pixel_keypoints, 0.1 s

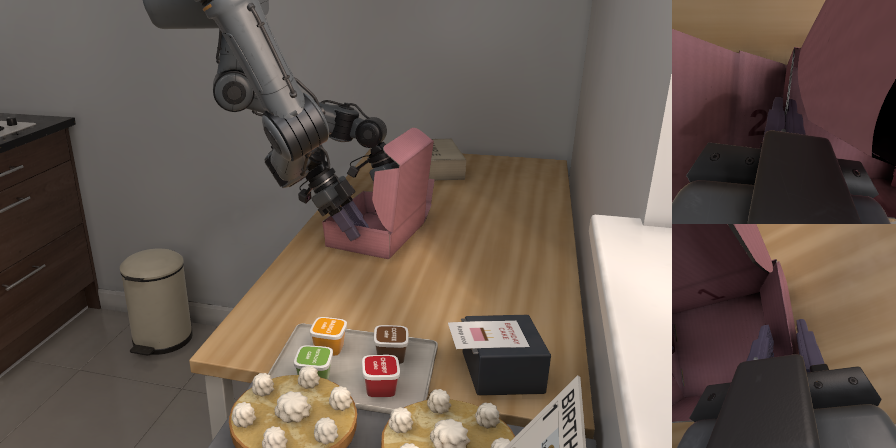R 49 15 1471, 56 82 10, -47 42 -77, 33. L 170 -43 1646, 39 91 17, -48 35 -80, 5. Base. Camera 648, -2 -92 -39

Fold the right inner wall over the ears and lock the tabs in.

R491449505524507500515518503 L547410500562476502565473498 B500500500
